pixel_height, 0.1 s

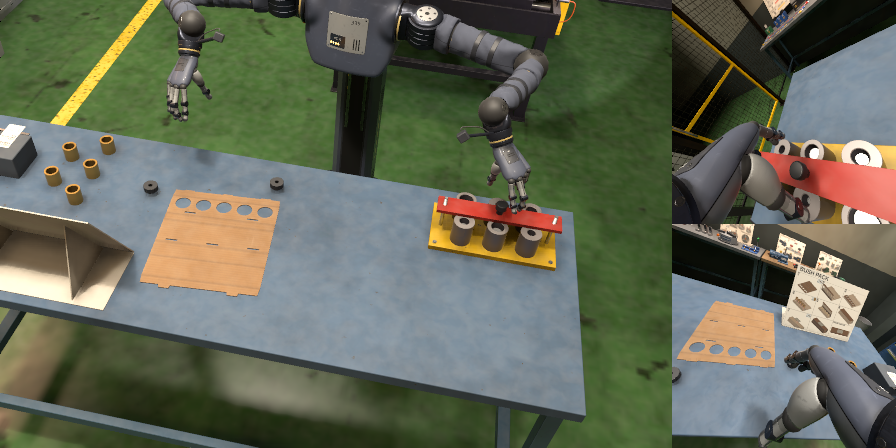R -330 1177 1567, 25 96 -14, -48 0 -87, 96, tips 15 -12 123, 21 106 124, 4 106 125, -13 107 122, -28 104 102. L 499 1210 1287, 10 100 -1, -45 5 89, 96, tips 15 12 123, 24 -104 125, 6 -102 125, -10 -40 66, -21 -39 60. Base. Camera 1371, 4 72 69, 100 -5 0

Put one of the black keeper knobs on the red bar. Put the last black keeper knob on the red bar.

R195105195t500500500i500500500m500500500r500500500l500500500 Lt500500500i500499500m500496500r500499499l501500500 B500500500
